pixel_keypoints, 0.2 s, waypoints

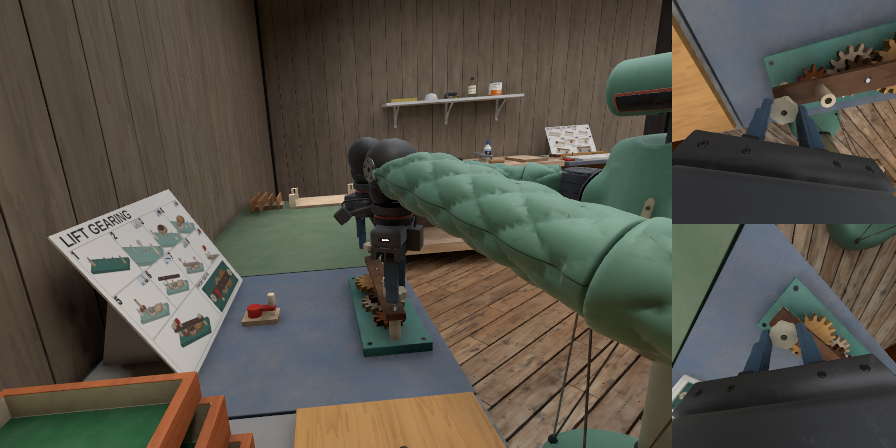R 85 49 864, 7 96 25, 84 8 -54, 35. L 102 112 611, 7 97 25, 40 -26 88, 35. Base. Camera 380, -7 -97 -25

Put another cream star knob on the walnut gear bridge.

R532456500530528489538530511 L556496502560594478557601527 B500500500
